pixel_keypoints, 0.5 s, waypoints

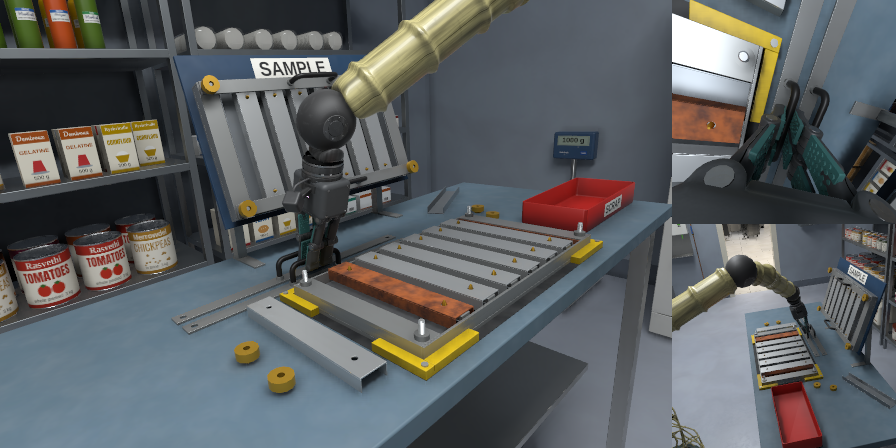R -35 53 715, -9 88 47, -65 -41 64, 9. Base. Camera 295, -8 -95 -29

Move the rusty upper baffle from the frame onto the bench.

R484447499487552492472535506 B500500500
